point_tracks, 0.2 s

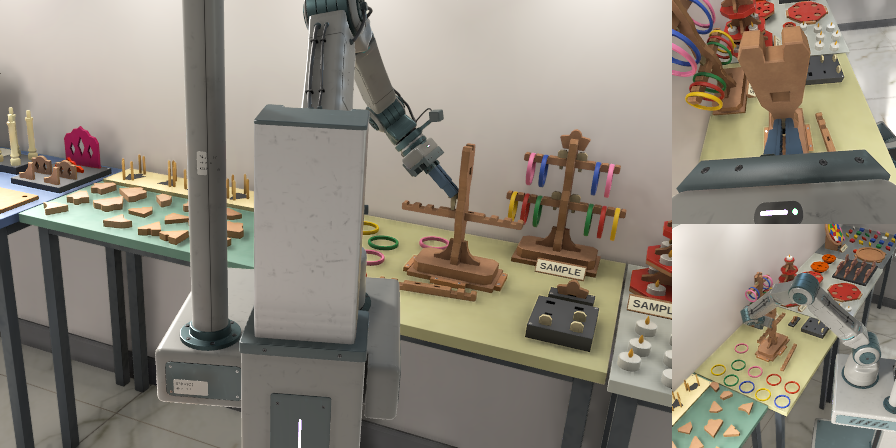R 252 -73 1604, 65 76 -2, -40 31 -86, 4. Base. Camera 692, 4 -93 -36
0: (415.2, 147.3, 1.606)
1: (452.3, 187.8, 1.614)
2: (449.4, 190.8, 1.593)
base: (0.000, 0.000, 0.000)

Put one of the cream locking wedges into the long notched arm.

0: (413.2, 151.5, 1.610)
1: (451.2, 191.2, 1.615)
2: (448.7, 193.8, 1.598)
